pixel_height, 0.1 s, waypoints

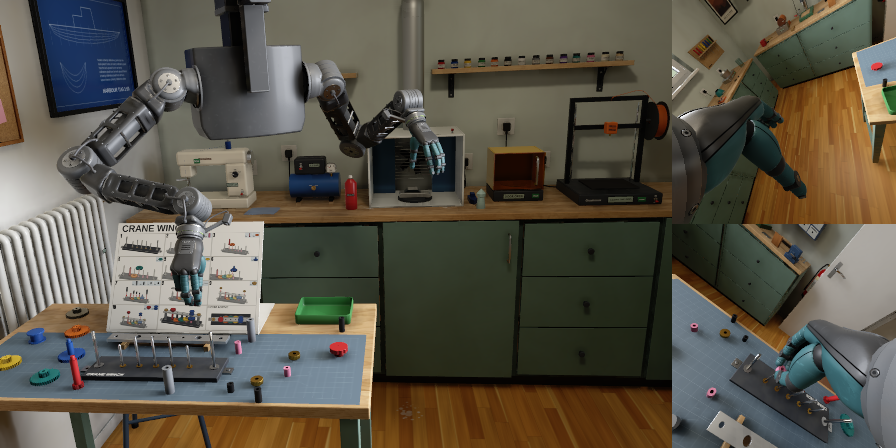R -344 494 1146, -1 100 0, -2 0 -100, 5, tips 17 39 123, 23 59 124, 6 59 124, -10 43 56. L 251 307 1639, 0 100 0, -42 0 91, 96, tips 15 12 123, 21 -106 124, 4 -106 125, -13 -107 122. Base. Camera 660, -1 28 96, 100 5 0

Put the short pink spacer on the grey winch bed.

R166315135500498500495t500510496i499494498m500494497r500500500 L422167353 B500501500
